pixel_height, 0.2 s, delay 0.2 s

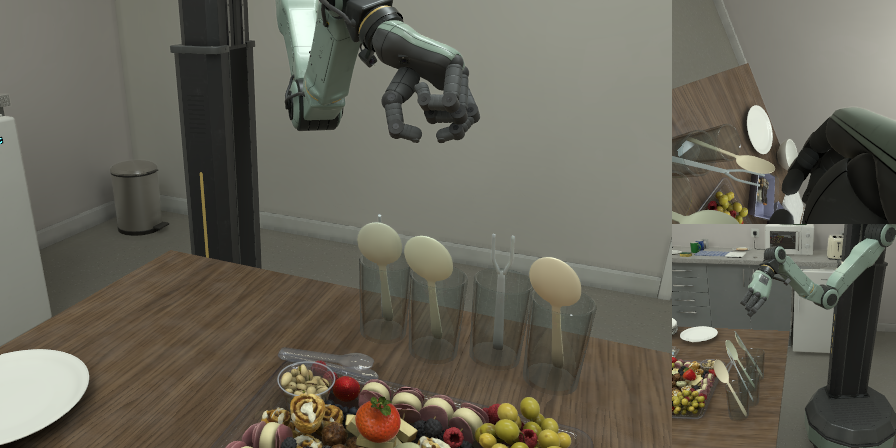R 126 176 762, -7 83 -55, 96 -9 -26, 8, tips 22 36 128, 24 74 130, 8 53 89, -13 48 80. Camera 490, 0 36 93, 100 -1 0

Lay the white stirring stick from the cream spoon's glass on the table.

R400151313489503506499t500501500i500502500m500500500r500500500
